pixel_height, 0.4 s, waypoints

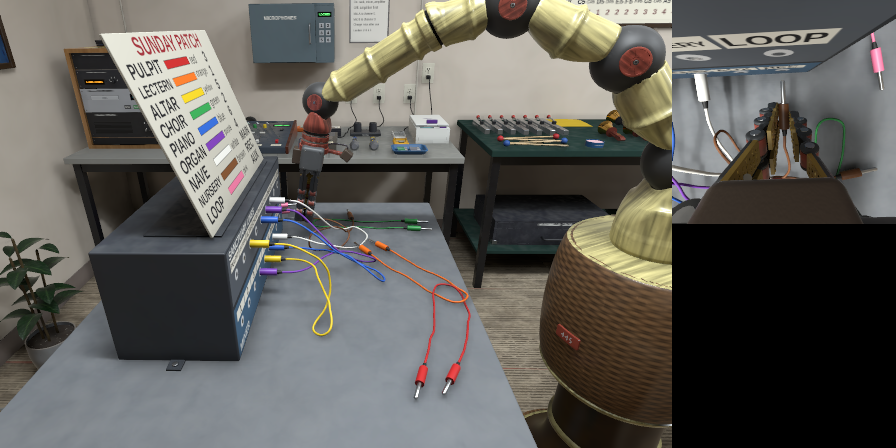R -82 428 990, -17 99 0, 3 1 100, 13. Base. Camera 494, 0 42 91, 100 1 0

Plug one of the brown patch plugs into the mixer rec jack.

R298212065501499500487 B500500500
